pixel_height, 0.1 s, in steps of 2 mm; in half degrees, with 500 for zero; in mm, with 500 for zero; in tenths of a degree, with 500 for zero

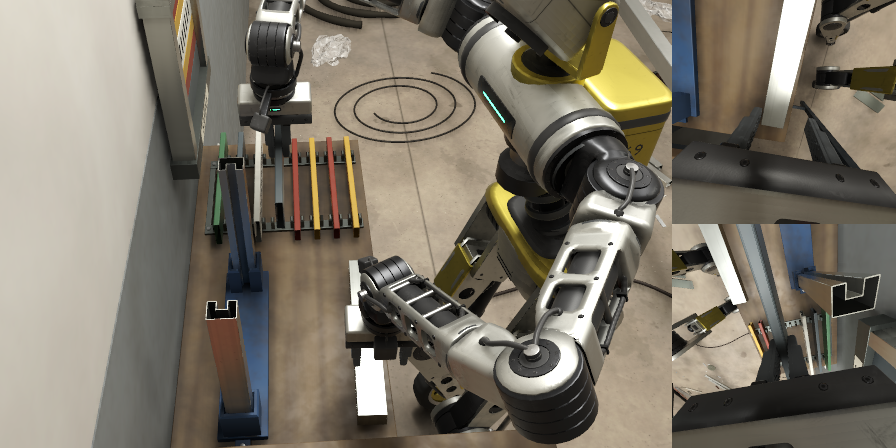R -95 755 910, 0 100 9, -100 0 -6, 12. L 67 933 622, 0 99 12, 100 0 3, 61. Base. Camera 1790, 0 72 70, 100 0 0

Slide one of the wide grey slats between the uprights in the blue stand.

R276148534500500500488 L379356428 B500500500
